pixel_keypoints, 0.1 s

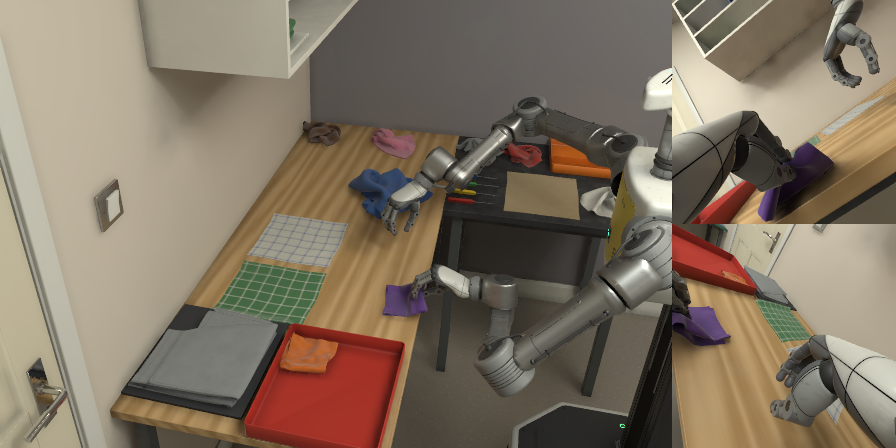R 194 14 2059, -9 86 50, -93 11 -35, 27, tips 15 29 134, 25 72 135, 6 72 135, -11 73 132. L 226 183 1880, -72 46 52, 64 73 24, 0, tips 17 -40 135, 24 -55 136, 5 -54 136, -11 -52 131. Base. Camera 1195, 0 -85 -53

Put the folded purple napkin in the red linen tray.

R568453500571504501555507499t500500500i500501500m500500500r500500500 L608557495579593497574586497t504468486i497519492m500510495r500500500 B500500500
